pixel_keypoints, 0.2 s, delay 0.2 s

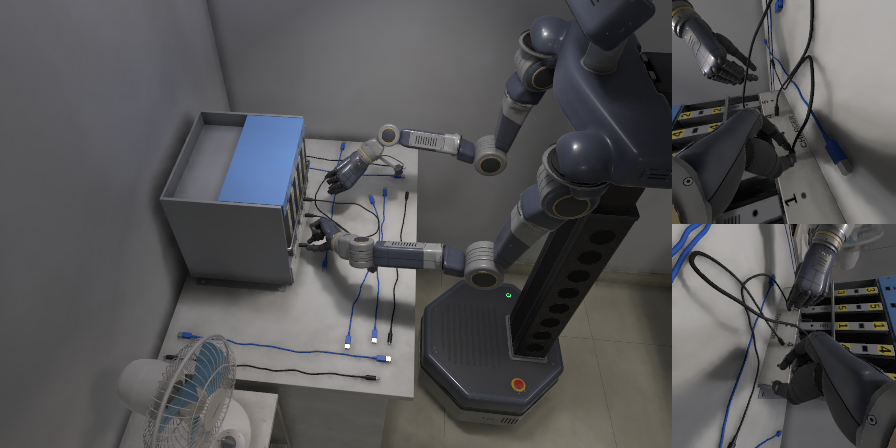R -8 -114 1592, -61 29 74, -42 68 -61, 9, tips 14 29 125, 15 64 125, 6 44 74, -10 40 66, -22 39 60. L -73 55 1490, -78 30 54, -12 78 -62, 1, tips 17 -33 124, 16 -54 126, 7 -44 69, -10 -41 61, -21 -40 56. Base. Camera 1234, -2 -64 -77

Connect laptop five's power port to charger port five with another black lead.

R531418487514431497506439496t500500500i499500500m500500500r500500499l500500500 L517504481484533478484520482t499505500i499491500m500500503r500500502l500500502 B500500500
